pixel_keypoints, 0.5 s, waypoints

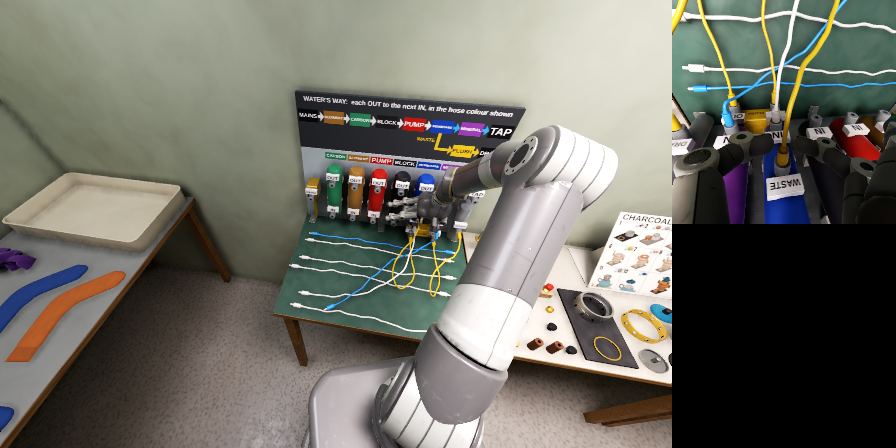R 315 -13 1026, -11 38 92, -97 -25 -2, 23, tips 0 -24 158, 30 124 157, 0 22 160, -30 124 158. Base. Head -8 48. Camera 1711, 0 -67 -74

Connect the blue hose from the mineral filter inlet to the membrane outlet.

R598469453589493459575490454t500499500i500500500m500500500r500502498 B500500500
